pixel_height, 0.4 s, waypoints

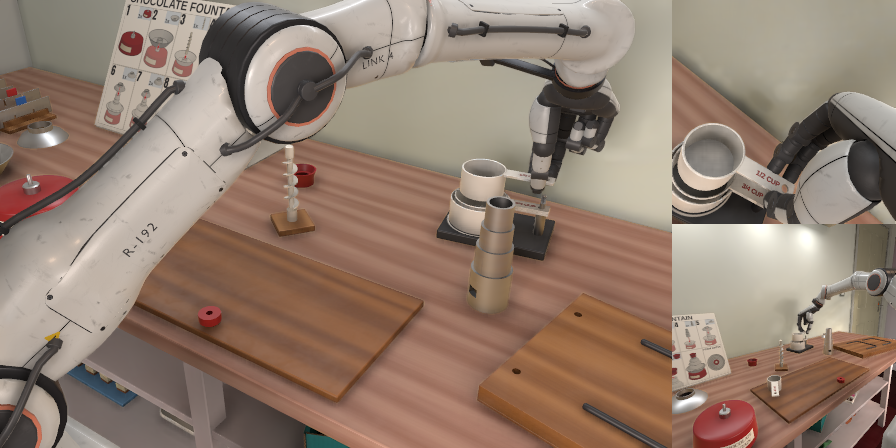R 314 436 905, -5 100 4, 43 -1 90, 17, tips 21 45 176, 33 83 178, 9 84 177, -15 61 79, -31 60 72. Base. Camera 553, 0 50 87, 100 0 0

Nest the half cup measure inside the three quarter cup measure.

R539184100500499500485t502516496i499492497m499493497r500500499l501500500
